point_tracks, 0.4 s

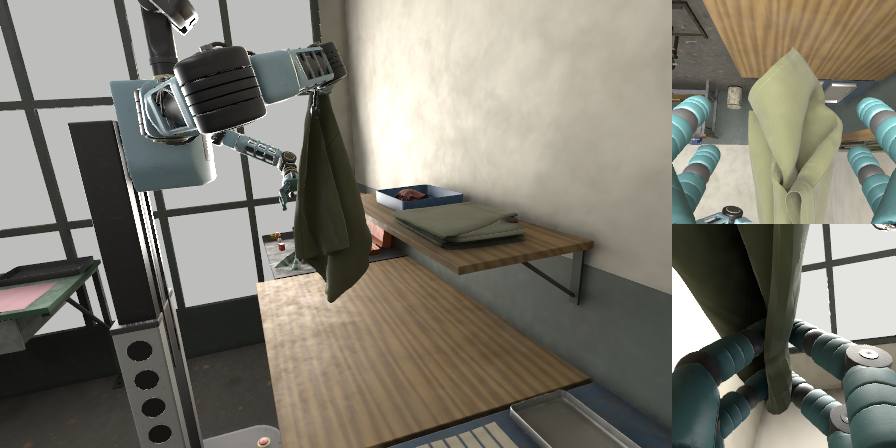R -60 -360 905, -18 -24 95, -98 -5 -20, 0, tips 20 -8 132, 19 8 133, -19 1 130, -19 -13 131. L -137 -80 1314, 27 77 -58, 95 -14 27, 90, tips 18 53 131, 19 -53 131, -19 -53 131, -19 53 131. Base. Camera 589, -8 -96 -25
0: (317.9, 73.5, 0.790)
1: (315.4, 81.8, 0.907)
2: (307.6, 80.7, 0.903)
3: (0.020, -0.008, 0.132)
4: (0.019, 0.008, 0.133)
5: (-0.019, 0.001, 0.130)
6: (-0.019, -0.013, 0.131)
10: (291.3, 178.7, 1.383)
11: (312.4, 199.6, 1.328)
12: (283.1, 203.2, 1.299)
13: (0.018, 0.053, 0.131)
14: (0.019, -0.053, 0.131)
15: (-0.019, -0.053, 0.131)
16: (-0.019, 0.053, 0.131)
base: (0.000, 0.000, 0.000)

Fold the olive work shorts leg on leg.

0: (317.8, 73.3, 0.790)
1: (315.3, 81.6, 0.907)
2: (307.5, 80.6, 0.903)
3: (0.019, 0.016, 0.118)
4: (0.019, -0.028, 0.108)
5: (-0.019, -0.028, 0.109)
6: (-0.019, 0.018, 0.112)
10: (291.2, 178.7, 1.383)
11: (312.4, 199.6, 1.328)
12: (283.0, 203.2, 1.299)
